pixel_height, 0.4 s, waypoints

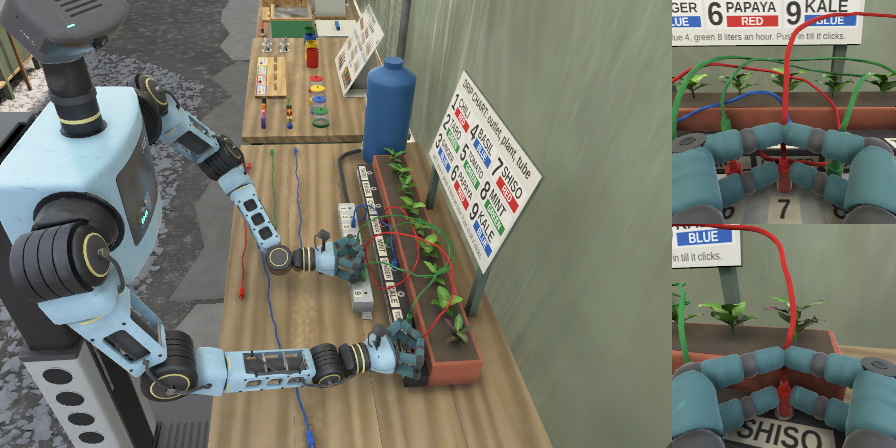R 218 849 649, 96 1 28, 28 0 -96, 0, tips 19 -6 108, 19 7 108, -19 11 107, -19 -11 107. L 108 847 905, 100 1 9, 9 2 -100, 0, tips 19 5 108, 19 -7 108, -19 -11 108, -19 11 108. Base. Camera 926, 2 63 77, 100 -3 0

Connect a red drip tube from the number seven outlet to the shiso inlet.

R425342078500500500519t500488502i500511502m500508502r500493502 L367256079500500500518t500512501i500489502m500492501r500506501 B500500500
